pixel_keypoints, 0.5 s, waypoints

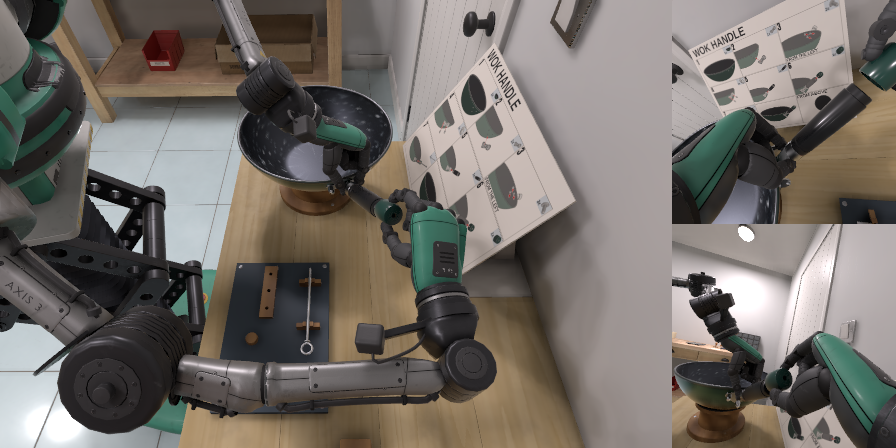R 76 -14 541, -33 -33 88, 24 -93 -26, 14, tips 15 27 124, 15 67 125, 7 45 63, -11 43 56, -22 42 51. L 24 -65 681, 10 76 64, -92 32 -23, 0, tips 16 -36 123, 17 -55 125, 7 -45 63, -11 -43 56, -22 -42 51. Base. Camera 646, -1 -62 -78

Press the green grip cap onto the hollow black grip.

R599531516550493510554472517t500508498i501492498m500500500r500499500l500500500 L507345500508444500518440500t503466482i506530483m500500500r500500500l500500500
